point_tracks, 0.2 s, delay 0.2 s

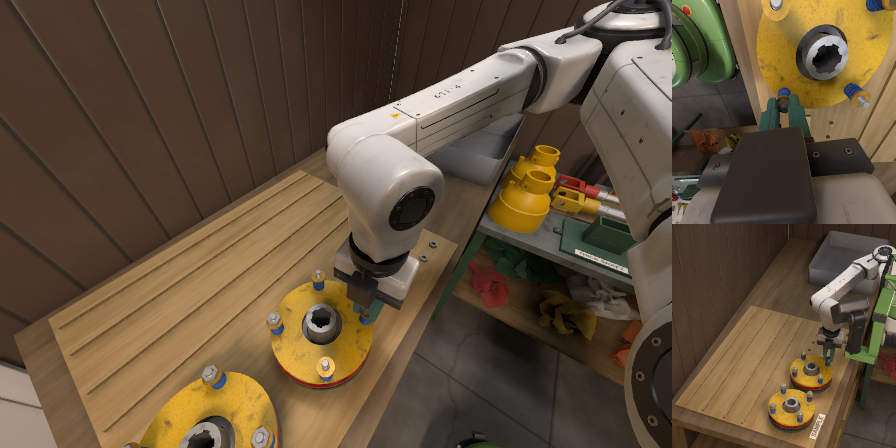R 49 128 386, 0 72 69, -85 -36 38, 16. Base. Camera 1305, 0 -72 -70
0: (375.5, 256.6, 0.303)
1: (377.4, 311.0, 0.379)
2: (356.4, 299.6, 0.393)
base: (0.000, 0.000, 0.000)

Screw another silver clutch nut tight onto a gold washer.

0: (375.3, 256.3, 0.304)
1: (380.7, 314.4, 0.376)
2: (353.1, 295.4, 0.399)
